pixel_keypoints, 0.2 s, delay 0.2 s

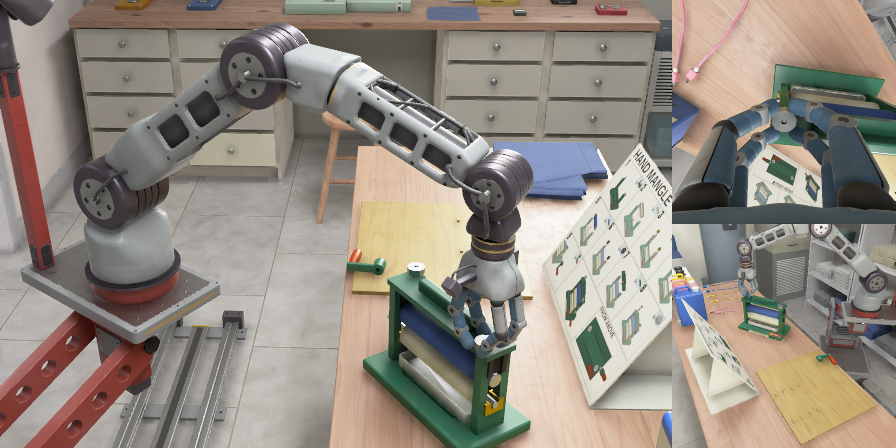R 217 168 1261, 1 88 48, -65 -35 67, 9, tips 18 -12 147, 18 13 146, -18 13 146, -18 -13 146. Base. Camera 947, -1 -88 -47

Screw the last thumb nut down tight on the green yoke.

R653566500649677501643664499t500513495i500483493m500482493r500518492 B500500500
